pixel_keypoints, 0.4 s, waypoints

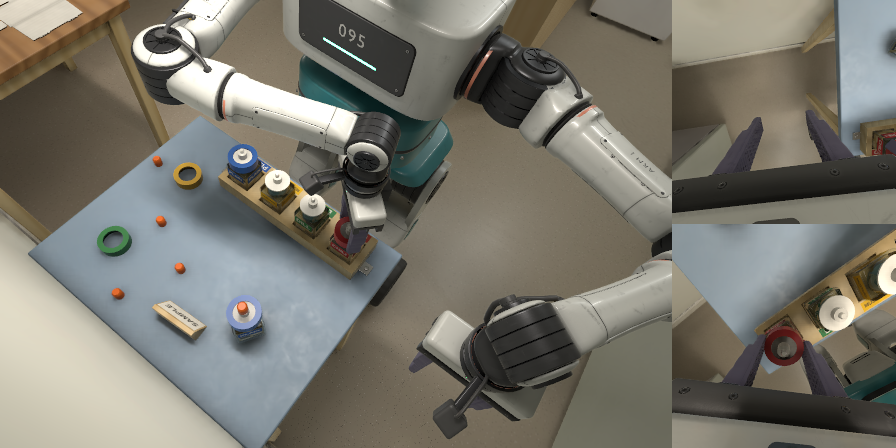R 26 13 786, -9 47 88, -18 -88 45, 57. L 148 223 602, -9 46 88, -79 -57 21, 68. Base. Camera 800, 9 -46 -88

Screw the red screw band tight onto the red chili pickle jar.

R522460500502526506524491496 L634711500577703500630763500 B500500500
